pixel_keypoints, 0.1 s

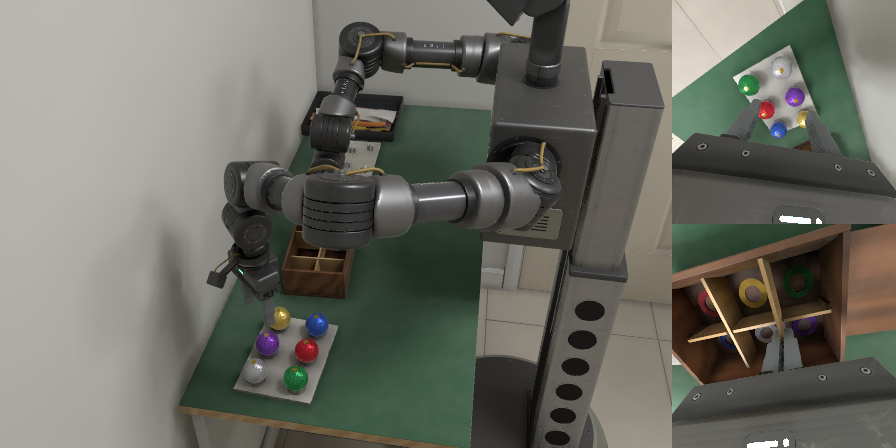R -10 32 1691, 4 80 60, 14 -60 79, 3. L -147 161 1349, 3 79 61, -58 -48 66, 63. Base. Camera 1120, -4 -79 -61

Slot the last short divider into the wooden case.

R493460502494525504495518500 L416553500
